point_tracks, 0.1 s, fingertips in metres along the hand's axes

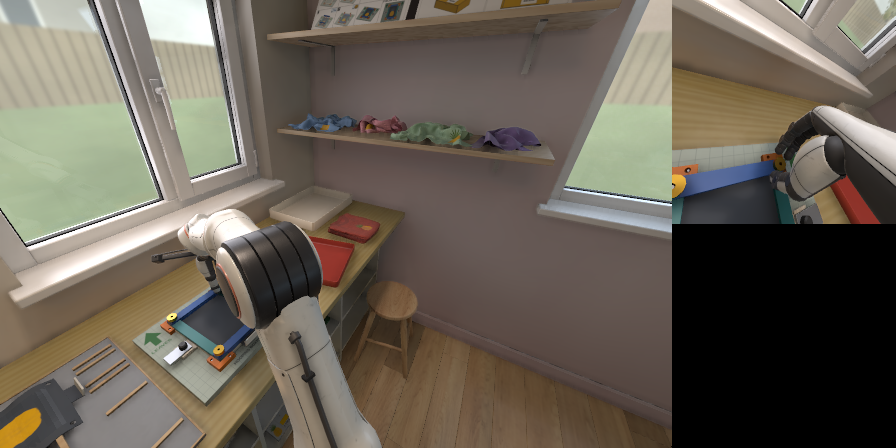R -395 194 855, -1 88 48, -36 -45 82, 31, tips 22 41 177, 33 92 178, 9 93 178, -14 57 94, -30 56 84. Base. Camera 1452, 0 -87 -49
0: (207.3, 251.8, 0.797)
1: (215.5, 286.6, 0.835)
2: (215.7, 276.9, 0.876)
3 thumb: (0.022, 0.041, 0.177)
4 index: (0.033, 0.092, 0.178)
5 middle: (0.009, 0.093, 0.178)
6 ring: (-0.014, 0.057, 0.094)
7 little: (-0.030, 0.056, 0.084)
base: (0.000, 0.000, 0.000)

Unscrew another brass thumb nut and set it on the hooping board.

0: (206.8, 251.8, 0.798)
1: (213.4, 286.8, 0.834)
2: (217.5, 276.4, 0.878)
